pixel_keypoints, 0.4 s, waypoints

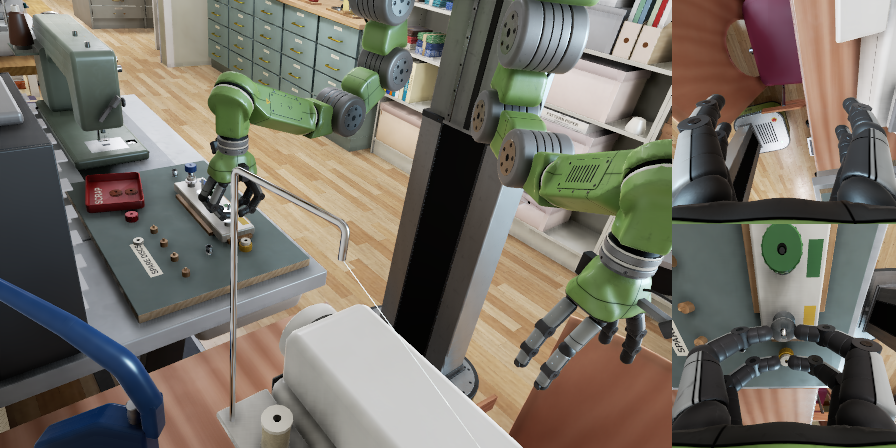R -219 -19 1043, -12 85 52, 79 -24 57, 21, tips 18 -18 131, 18 18 132, -18 11 129, -18 -12 129. L 313 172 643, -12 85 52, -92 11 -38, 126, tips 18 74 147, 18 -74 147, -18 -74 147, -18 74 147. Base. Camera 625, 12 -85 -52

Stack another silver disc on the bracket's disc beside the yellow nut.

R397415506390493509402490502t500507497i500489494m500495498r500505498 L775588499694713502777679499 B500500500
